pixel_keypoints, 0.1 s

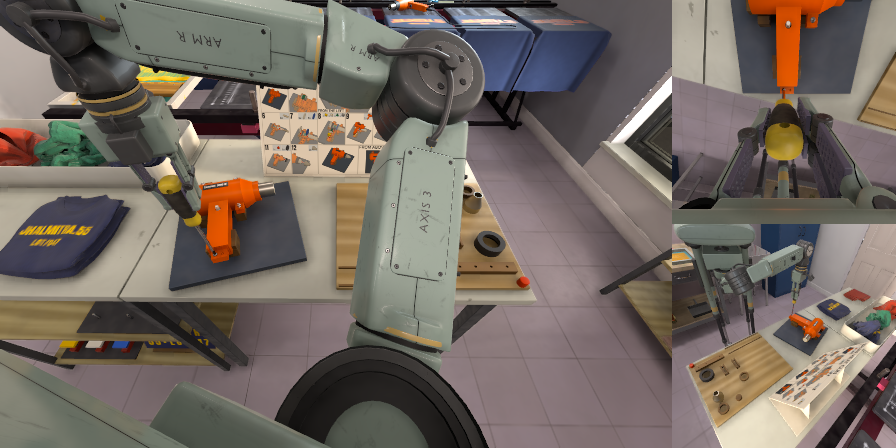R -255 -45 429, 0 63 78, 97 -20 16, 30. Base. Head 20 50. Camera 535, 0 -64 -77

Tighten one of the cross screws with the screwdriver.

R298352488329460489356448495 B500500500
